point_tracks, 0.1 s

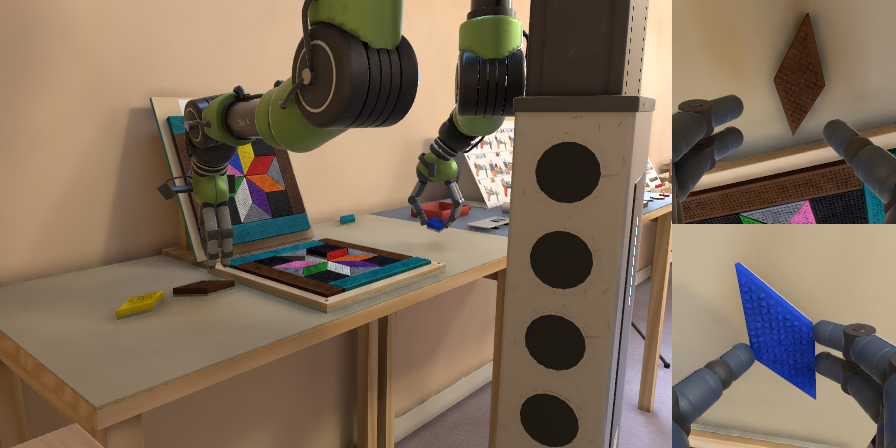R 225 -10 1304, 2 98 20, 91 6 -41, 37, tips 0 -28 145, 12 26 147, -12 26 147. L -207 50 979, 1 98 20, -42 -18 89, 52, tips 0 34 145, 12 -34 147, -12 -34 147. Base. Camera 303, 0 -98 -20
0: (435.7, 165.4, 1.280)
1: (422.6, 217.8, 1.316)
2: (447.4, 219.3, 1.292)
3: (0.000, -0.028, 0.145)
4: (0.012, 0.026, 0.147)
5: (-0.012, 0.026, 0.147)
10: (208.5, 182.0, 0.955)
11: (207.9, 247.8, 1.011)
12: (217.5, 257.2, 0.947)
13: (0.000, 0.034, 0.145)
14: (0.012, -0.034, 0.147)
15: (-0.012, -0.034, 0.147)
base: (0.000, 0.000, 0.000)

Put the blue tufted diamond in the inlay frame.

0: (404.0, 167.3, 1.245)
1: (393.4, 222.0, 1.269)
2: (412.6, 222.0, 1.267)
3: (0.000, -0.019, 0.143)
4: (0.012, 0.020, 0.144)
5: (-0.012, 0.019, 0.144)
10: (161.8, 187.0, 0.907)
11: (158.9, 256.5, 0.959)
12: (175.0, 265.8, 0.902)
13: (0.000, 0.035, 0.146)
14: (0.012, -0.035, 0.147)
